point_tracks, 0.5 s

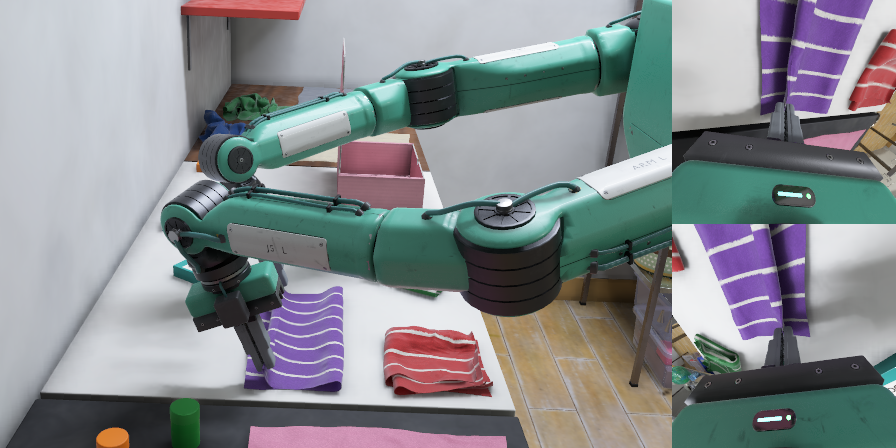R -90 86 1195, 33 88 35, -94 30 14, 2. L -93 174 982, 33 88 35, 94 -30 -14, 2. Base. Camera 570, 4 -93 -38
0: (249.4, 210.4, 1.153)
1: (284.0, 276.0, 1.193)
2: (270.9, 280.0, 1.196)
10: (227.2, 278.5, 0.941)
11: (270.7, 355.2, 0.981)
12: (254.8, 360.0, 0.984)
base: (0.000, 0.000, 0.000)

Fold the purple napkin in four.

0: (247.9, 211.7, 1.154)
1: (282.3, 277.3, 1.194)
2: (270.1, 281.0, 1.197)
10: (225.1, 279.8, 0.941)
11: (268.5, 356.6, 0.981)
12: (254.2, 361.0, 0.984)
